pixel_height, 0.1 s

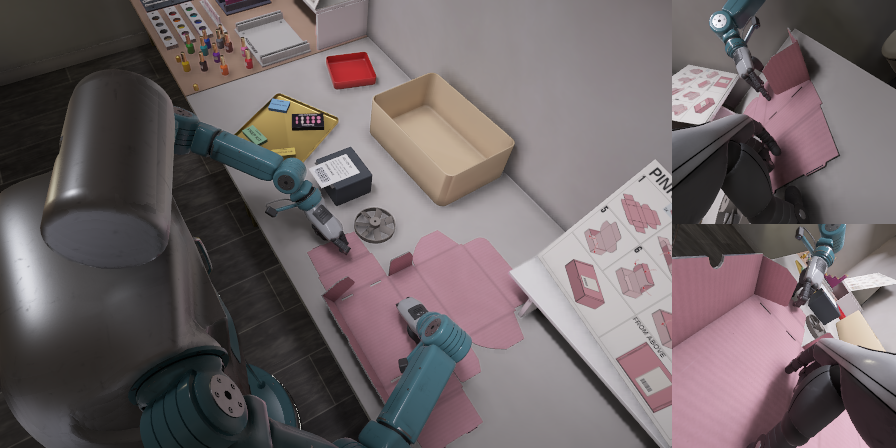R 177 1015 436, 12 99 6, -36 -2 93, 68, tips 16 -12 122, 15 99 125, 6 43 74. L 5 1029 665, 21 98 2, -71 13 69, 30, tips 16 -16 107, 16 -77 108, 6 -44 74. Base. Camera 1030, 1 81 58, 100 -1 0

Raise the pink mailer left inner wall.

R408332000498500501485t503504501i502491502m500501500 L336248000499500500501t500501500i500500500m500500500 B500500500
